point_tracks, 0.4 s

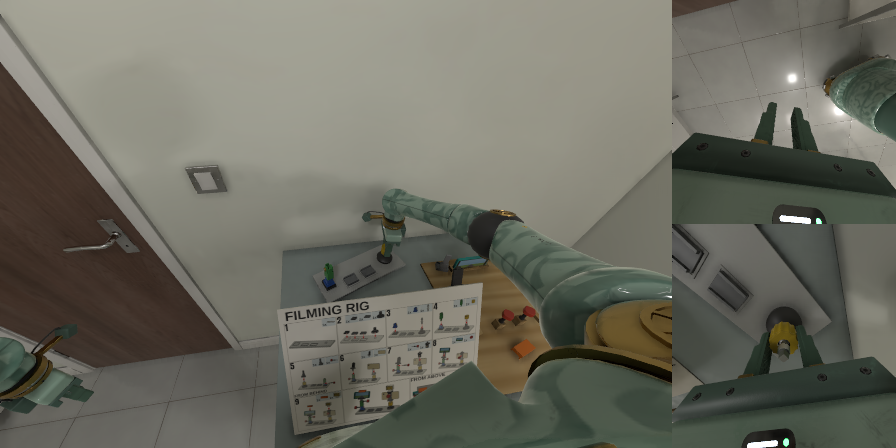R 181 90 805, -1 75 66, 3 -66 75, 34. L -584 385 511, 0 74 67, 96 18 -20, 22. Base. Camera 1527, 0 -75 -67
0: (391.1, 223.0, 0.725)
1: (386.5, 253.8, 0.785)
2: (384.4, 242.5, 0.825)
10: (30.2, 377.6, 0.430)
11: (85.3, 395.1, 0.506)
12: (71.9, 389.0, 0.515)
base: (0.000, 0.000, 0.000)

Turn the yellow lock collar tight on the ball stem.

0: (391.1, 222.9, 0.727)
1: (383.8, 252.5, 0.790)
2: (387.2, 243.4, 0.823)
10: (30.4, 377.4, 0.430)
11: (85.4, 394.9, 0.506)
12: (72.1, 388.9, 0.515)
